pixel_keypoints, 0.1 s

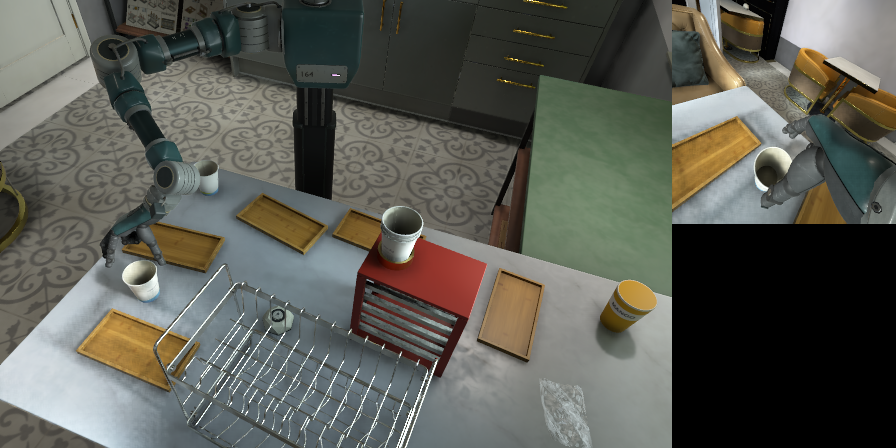R -447 81 1026, -7 88 47, -99 -2 -12, 95, tips 15 -8 124, 24 102 126, 6 102 125, -10 40 66, -22 39 60. Base. Camera 947, 5 -69 -73

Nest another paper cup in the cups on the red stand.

R293483502327554502274553502t500500500i500500500m500500500r500500500l500500500
